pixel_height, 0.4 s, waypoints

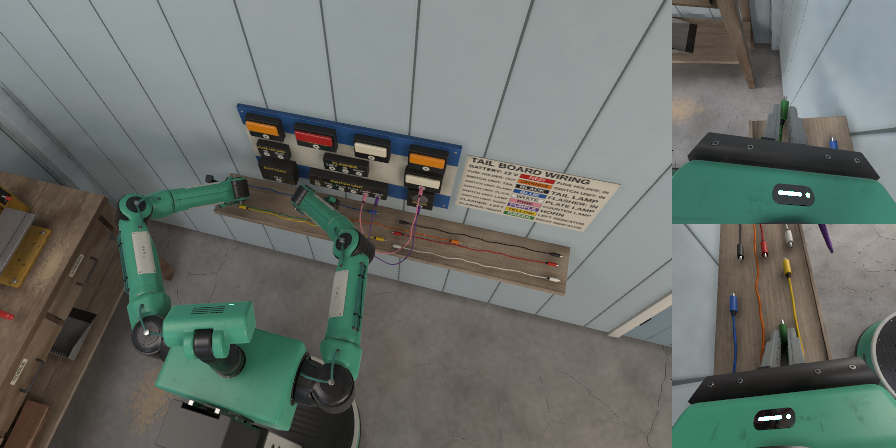R -98 1696 842, 68 71 -19, -28 1 -96, 11. L -596 1671 982, -63 70 34, 48 0 88, 11. Base. Camera 1713, -7 89 45, 100 8 0

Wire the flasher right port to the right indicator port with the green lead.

R328230132499458500489 L216197134500537500489 B500500500
